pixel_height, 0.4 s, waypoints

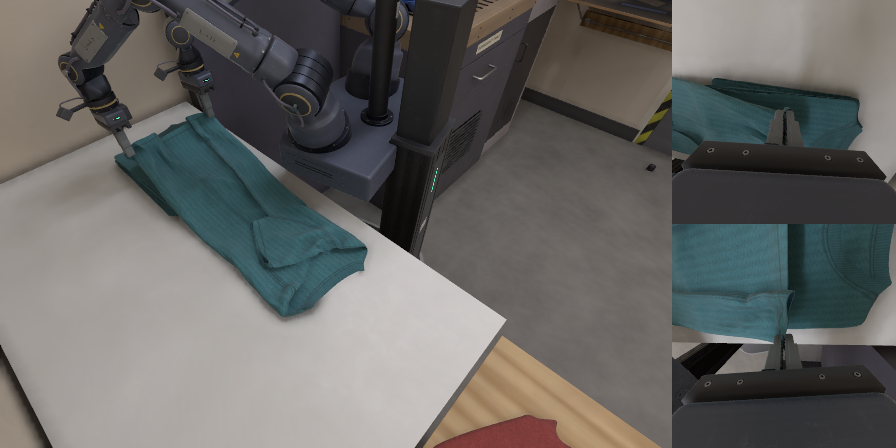R -373 645 1005, 13 98 -11, -72 17 68, 4. L -545 647 825, 13 98 -13, -71 18 68, 3. Base. Camera 756, 0 75 66, 100 0 0

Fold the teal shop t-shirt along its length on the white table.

R203111098499500501497 L124149097501500501498 B500500500
